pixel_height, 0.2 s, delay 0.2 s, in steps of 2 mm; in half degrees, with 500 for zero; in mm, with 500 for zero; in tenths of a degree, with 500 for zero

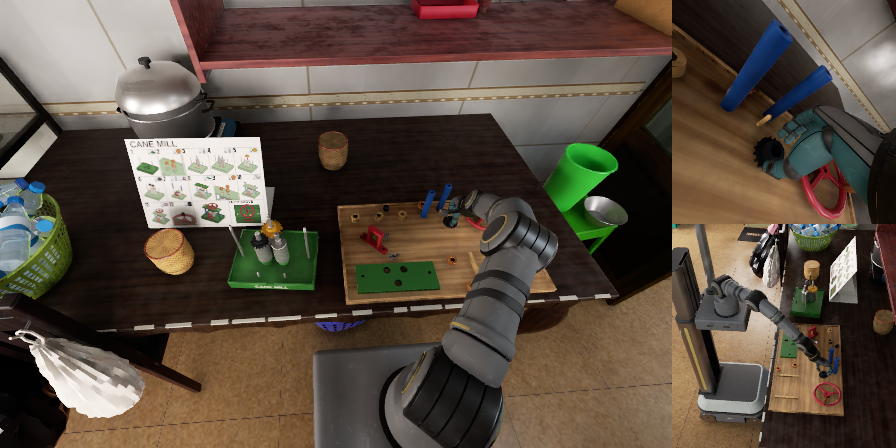R 388 761 620, 0 100 0, 19 0 98, 37, tips 13 14 104, 17 64 105, 3 65 105. Base. Camera 1543, 0 79 61, 100 0 0

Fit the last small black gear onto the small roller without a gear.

R450218386500500500501t500500500i500500500m500500500 B500500500
